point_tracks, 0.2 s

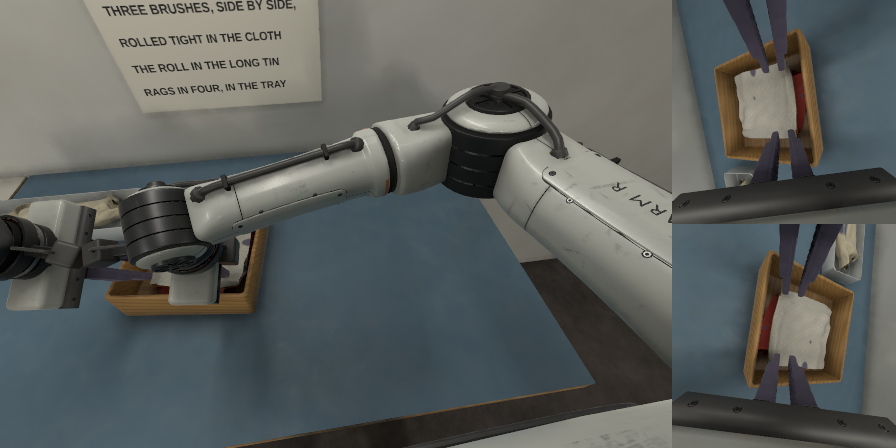R -195 70 510, -17 26 95, -2 -97 26, 16. L -328 74 507, 14 25 96, 3 97 -26, 16. Base. Head -10 50. Camera 521, 0 -64 -77
0: (203.3, 252.8, 0.396)
1: (219.8, 275.0, 0.505)
2: (221.4, 253.8, 0.515)
10: (71.0, 256.7, 0.392)
11: (139.5, 277.6, 0.502)
12: (142.4, 256.1, 0.511)
base: (0.000, 0.000, 0.000)
head: (-0.177, 0.871)

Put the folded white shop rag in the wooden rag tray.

0: (196.7, 241.7, 0.379)
1: (215.3, 270.6, 0.486)
2: (217.4, 247.0, 0.498)
10: (59.2, 245.7, 0.375)
11: (131.9, 273.3, 0.483)
12: (135.8, 249.4, 0.495)
head: (-0.179, 0.871)
